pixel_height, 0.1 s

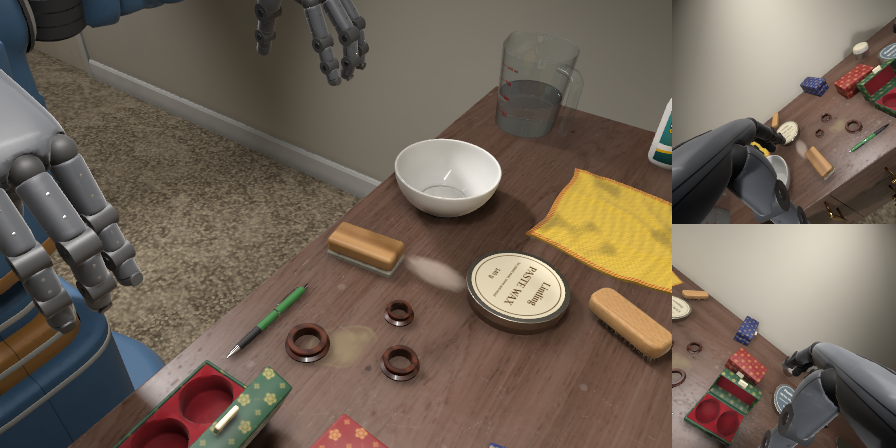R -189 252 286, 0 100 0, 79 0 -61, 96, tips 17 -13 122, 29 106 124, 6 107 125, -18 107 121. L -46 292 652, 0 100 0, -79 0 61, 96, tips 17 13 122, 29 -106 123, 6 -107 125, -18 -107 121. Camera 539, -1 64 76, 100 2 0

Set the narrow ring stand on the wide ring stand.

R054240286 L300056248m500501500r500501500
